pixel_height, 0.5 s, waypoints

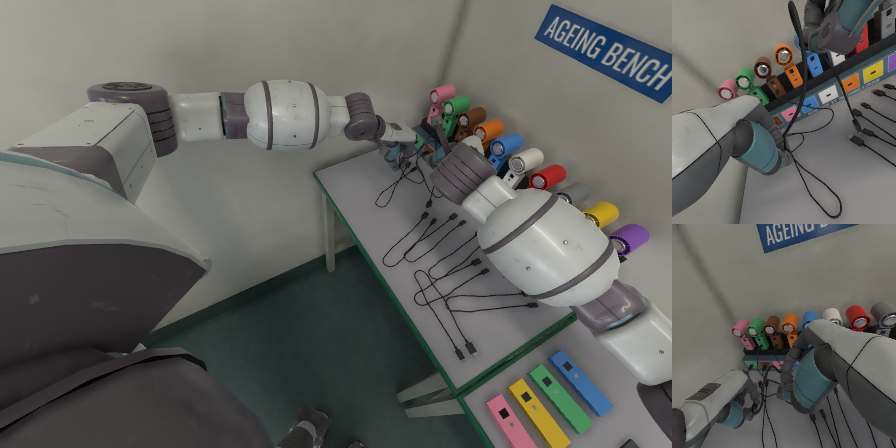R 255 508 559, -28 71 64, 92 0 40, 0, tips 24 49 133, 28 65 136, 9 56 78. L 189 624 649, 13 99 4, -82 14 -55, 0, tips 22 -48 153, 24 -70 155, 9 -55 80. Base. Camera 743, 0 82 57, 100 0 0

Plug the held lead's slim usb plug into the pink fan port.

R440165182501485500501t501510495i502491495m500500500 L396145144550556540501t502485495i503515494m500500500 B500500500
